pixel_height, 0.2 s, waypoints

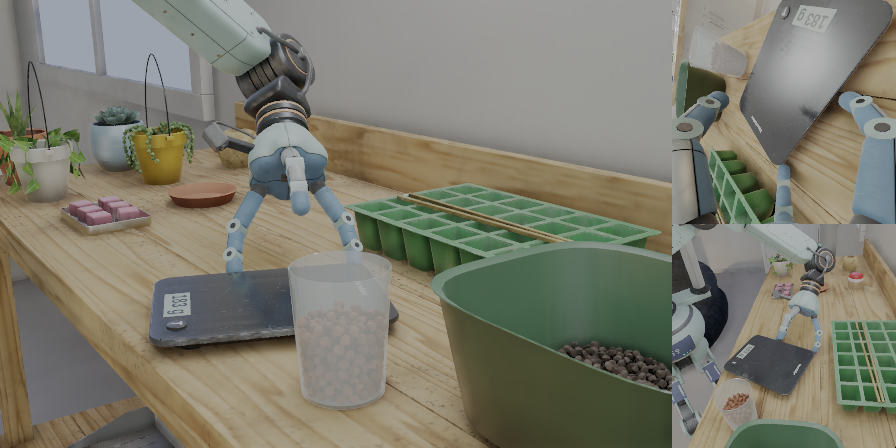R -47 245 815, 12 64 -76, -10 77 64, 131, tips 0 -75 147, 65 38 146, -61 35 148. Camera 289, -1 26 96, 100 3 0

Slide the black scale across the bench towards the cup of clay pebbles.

R291230056500500500501t500500500i500500500m498502500
